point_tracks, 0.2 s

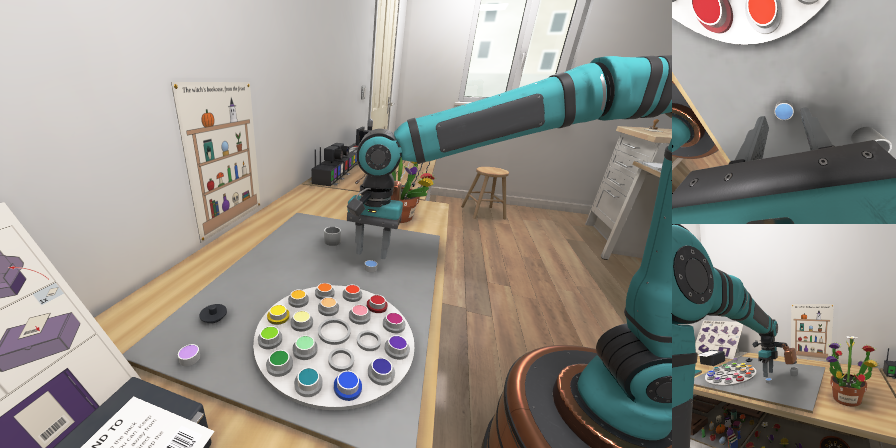R 82 61 715, -2 91 42, -94 -16 31, 46. Camera 417, 2 -91 -42
0: (374.4, 200.2, 0.666)
1: (385.0, 252.2, 0.705)
2: (356.9, 246.7, 0.726)

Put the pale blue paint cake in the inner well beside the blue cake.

0: (375.0, 200.6, 0.668)
1: (385.6, 252.3, 0.708)
2: (357.5, 246.8, 0.729)
